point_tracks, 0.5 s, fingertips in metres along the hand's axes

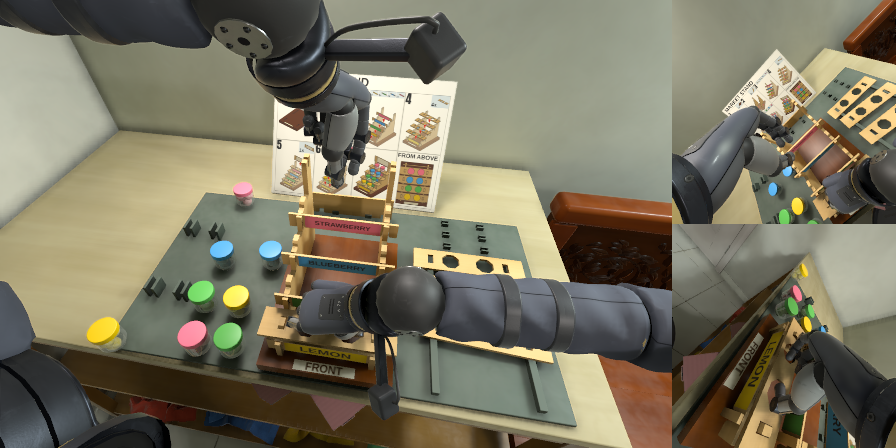R -13 171 538, 6 44 90, -99 -10 12, 26, tips 16 18 107, 16 73 108, 6 45 63, -10 43 56, -22 41 51. L 8 -63 386, -1 69 72, -38 67 -64, 13, tips 14 -33 124, 24 -61 125, 6 -61 125, -10 -40 66, -22 -39 59. Base. Head 22 46. Camera 1374, 0 -69 -72
0: (319.2, 314.2, 0.430)
1: (341.0, 330.3, 0.535)
2: (313.3, 326.5, 0.541)
3 thumb: (0.016, 0.018, 0.107)
4 index: (0.016, 0.073, 0.108)
5 middle: (0.006, 0.045, 0.063)
6 ring: (-0.010, 0.043, 0.056)
7 little: (-0.022, 0.041, 0.051)
10: (344.3, 61.8, 0.299)
11: (336.3, 177.1, 0.376)
12: (346.5, 161.3, 0.397)
13 thumb: (0.014, -0.033, 0.124)
14 index: (0.024, -0.061, 0.125)
15 middle: (0.006, -0.061, 0.125)
16 ring: (-0.010, -0.040, 0.066)
17 little: (-0.022, -0.039, 0.059)
base: (0.000, 0.000, 0.000)
head: (0.385, 0.803)

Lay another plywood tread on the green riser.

0: (326.6, 307.7, 0.411)
1: (347.8, 325.7, 0.516)
2: (318.7, 321.7, 0.522)
4 index: (0.016, 0.076, 0.107)
5 middle: (0.006, 0.043, 0.073)
6 ring: (-0.010, 0.041, 0.062)
7 little: (-0.022, 0.040, 0.058)
10: (344.5, 61.8, 0.299)
11: (336.4, 177.2, 0.375)
12: (346.6, 161.3, 0.397)
13 thumb: (0.015, -0.034, 0.124)
15 middle: (0.006, -0.061, 0.126)
17 little: (-0.021, -0.039, 0.059)
